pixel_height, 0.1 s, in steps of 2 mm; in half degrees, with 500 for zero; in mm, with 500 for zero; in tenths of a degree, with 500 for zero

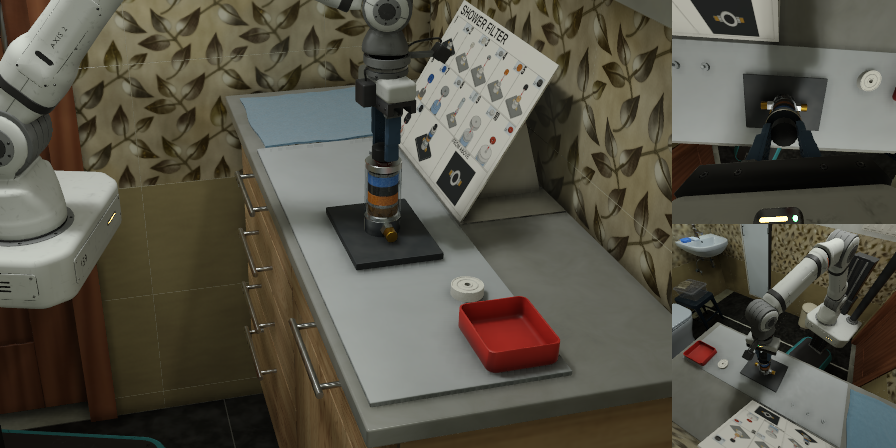R 74 582 1374, 0 100 0, 38 0 -93, 34. Base. Camera 1604, 0 46 89, 100 0 0

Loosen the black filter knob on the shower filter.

R385148511500448500490 B500500500
